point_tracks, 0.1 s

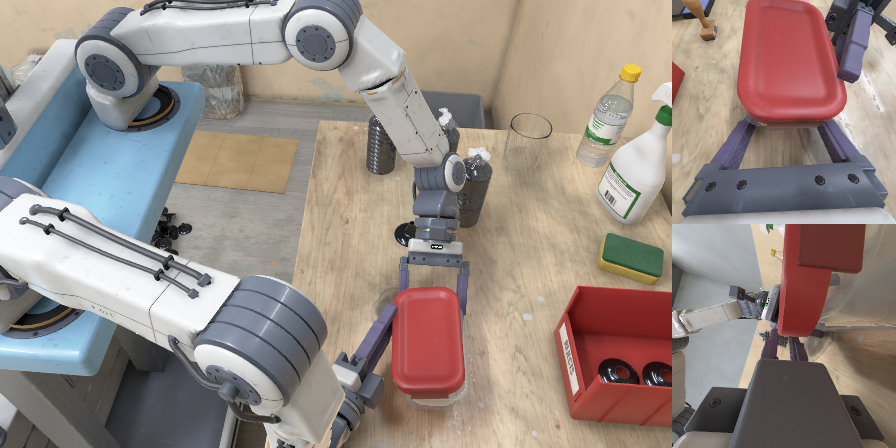R 81 140 812, 51 -67 55, 20 71 68, 15. L 147 163 853, -7 100 -4, -100 -7 6, 76. Camera 767, 0 -66 -75
0: (350.0, 383.5, 0.746)
1: (387.8, 309.5, 0.800)
2: (391.1, 323.6, 0.824)
10: (433.9, 250.8, 0.859)
11: (398.3, 324.8, 0.856)
12: (459.9, 329.7, 0.851)

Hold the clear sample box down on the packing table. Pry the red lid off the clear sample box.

0: (345.6, 381.1, 0.721)
1: (386.1, 309.1, 0.781)
2: (387.3, 317.3, 0.795)
10: (433.2, 252.3, 0.861)
11: (401.0, 326.4, 0.859)
12: (455.9, 330.7, 0.854)
